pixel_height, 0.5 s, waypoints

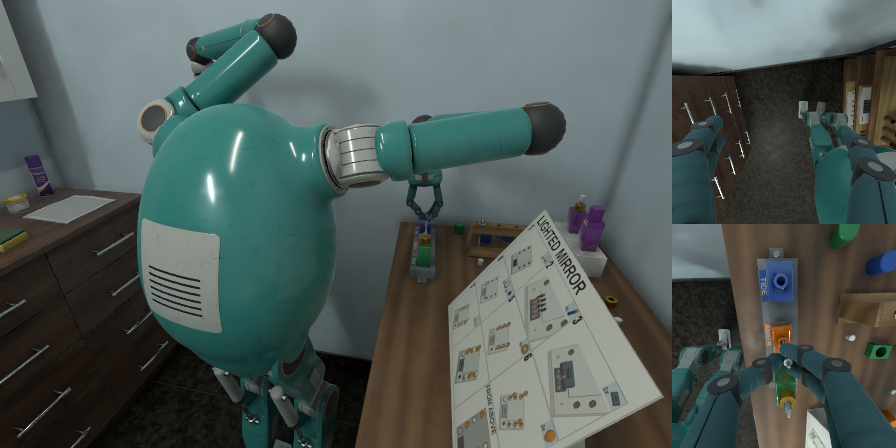R 239 430 912, 9 100 -4, 97 -10 -23, 0, tips 0 -9 145, 12 4 146, -12 9 147. L -375 240 1103, 0 100 0, 91 0 -42, 126, tips 0 75 145, 12 -74 147, -12 -74 147. Base. Camera 559, -1 45 90, 100 3 0

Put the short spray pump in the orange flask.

R424218115t500502499i500498499m500496499 L215135319 B500500500
